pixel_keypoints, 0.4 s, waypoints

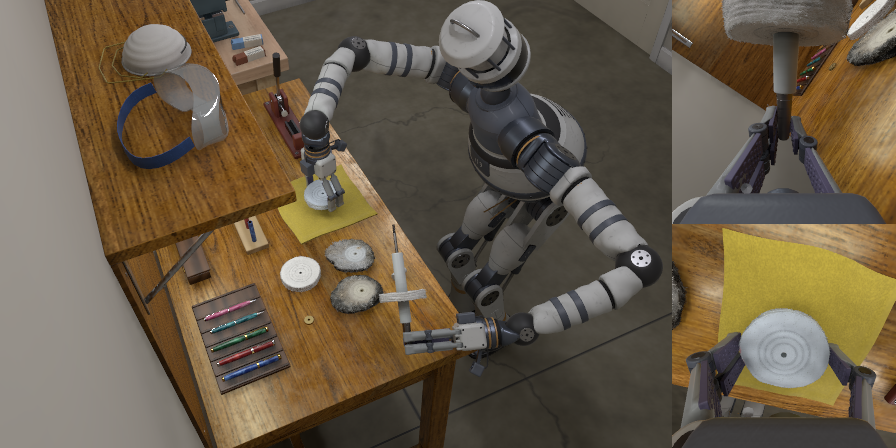R -35 -78 1703, 7 68 73, -63 -54 56, 96. L 159 247 1353, -99 12 3, 4 7 100, 14. Camera 2057, -6 -67 -74

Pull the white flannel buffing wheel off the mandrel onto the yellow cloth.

R483417516503488512471447519 L632664500574673495575675505
